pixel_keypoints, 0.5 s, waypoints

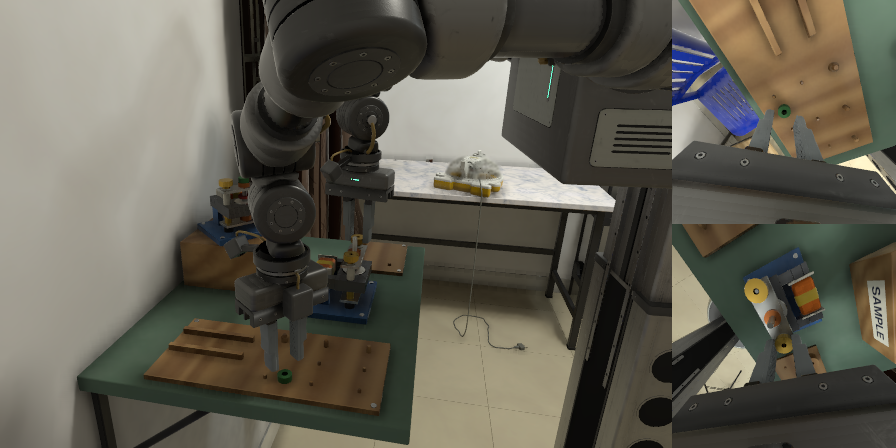R 40 18 862, -2 94 35, -92 -15 36, 22. L -69 174 640, -2 94 35, 79 -20 58, 29. Base. Camera 435, 2 -94 -35

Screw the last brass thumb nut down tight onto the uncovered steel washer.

R523416500522519490520509509 L446572500 B500500500
